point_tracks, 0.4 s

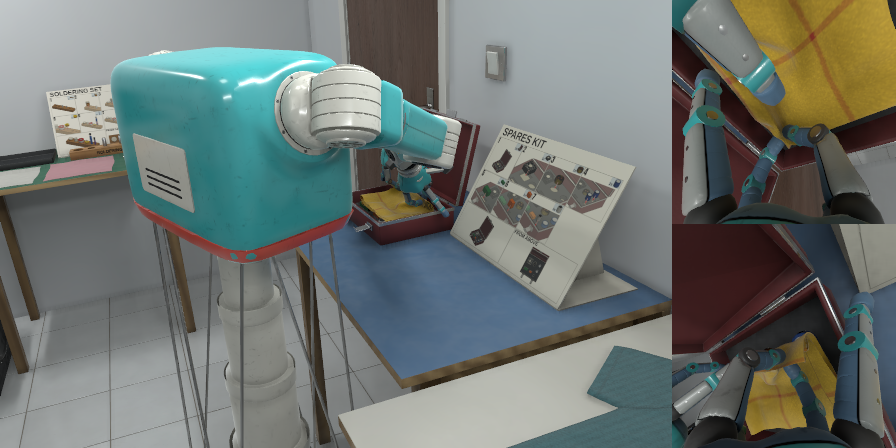R 224 -64 1561, 33 56 76, -71 68 -19, 1, tips 0 -7 121, 86 0 117, 0 8 121, -84 0 118. L 183 -106 1679, 23 86 45, -82 42 -39, 2, tips 0 7 122, 85 0 118, 0 -8 121, -84 0 117. Base. Camera 620, -7 -92 -37
0: (410.0, 169.6, 1.470)
1: (423.7, 195.8, 1.563)
2: (418.1, 201.3, 1.559)
3: (0.000, -0.007, 0.121)
4: (0.086, 0.000, 0.117)
5: (0.000, 0.008, 0.121)
6: (-0.084, 0.000, 0.118)
10: (392.5, 145.8, 1.624)
11: (397.3, 186.7, 1.675)
12: (403.4, 183.7, 1.683)
13: (0.000, 0.007, 0.122)
14: (0.085, 0.000, 0.118)
15: (0.000, -0.008, 0.121)
16: (-0.084, 0.000, 0.117)
base: (0.000, 0.000, 0.000)

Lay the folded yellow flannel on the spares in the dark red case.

0: (410.1, 169.4, 1.469)
1: (426.1, 193.4, 1.564)
2: (415.8, 203.5, 1.557)
3: (0.000, -0.016, 0.124)
4: (0.097, 0.000, 0.107)
5: (0.000, 0.016, 0.124)
6: (-0.096, 0.000, 0.109)
10: (392.5, 145.7, 1.624)
11: (394.8, 188.0, 1.671)
12: (406.0, 182.3, 1.687)
13: (0.000, 0.018, 0.124)
14: (0.097, 0.000, 0.108)
15: (0.000, -0.017, 0.124)
16: (-0.096, 0.000, 0.108)
